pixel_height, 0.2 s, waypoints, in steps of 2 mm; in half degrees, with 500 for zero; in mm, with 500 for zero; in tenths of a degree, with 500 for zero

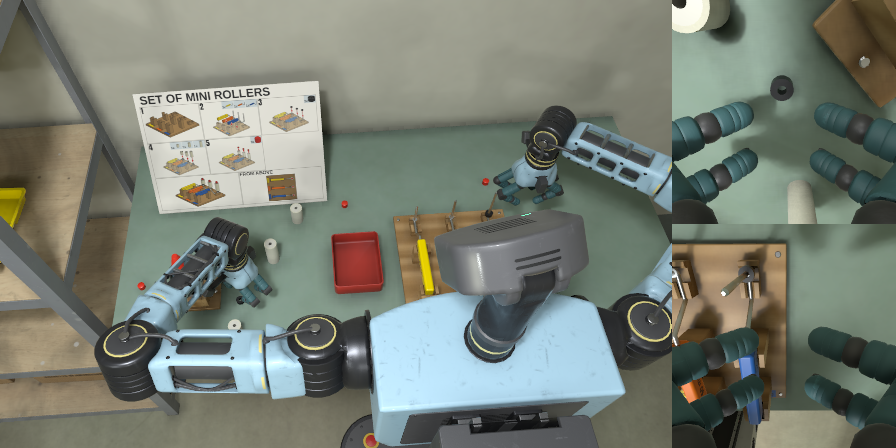R 385 1005 709, 0 100 0, 100 0 7, 28, tips 19 -22 109, 19 22 109, -19 22 109, -19 -22 109. L -230 1123 554, 0 100 0, -75 0 66, 35, tips 19 25 110, 19 -26 110, -19 -26 111, -19 26 111. Base. Camera 1992, -2 84 54, 100 2 0

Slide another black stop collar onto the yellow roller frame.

R521198494500500500501t500500500i500500500m500500500r500500500 L245294423500500500496t500498499i500502499m500502499r500498499 B500500500
